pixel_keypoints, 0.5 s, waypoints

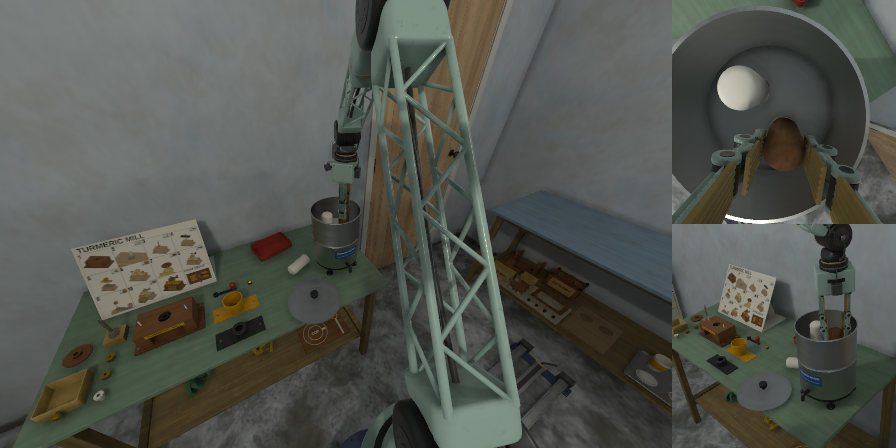R 37 -61 1014, 0 81 59, 26 -57 78, 48. Camera 1588, 0 -81 -59

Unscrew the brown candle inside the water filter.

R508442498510482507504474490
